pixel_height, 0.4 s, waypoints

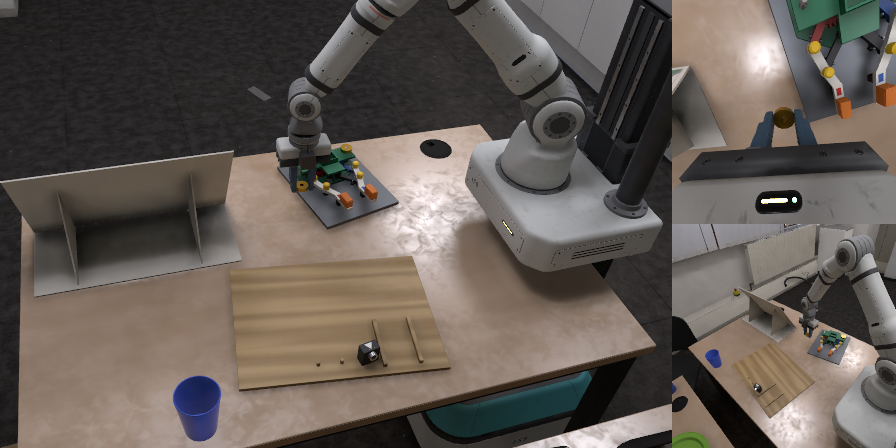R -13 982 1198, 0 100 0, 96 0 27, 28. Base. Camera 1076, 4 67 74, 100 -6 0

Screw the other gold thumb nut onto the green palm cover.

R303154095501450500472 B500500500
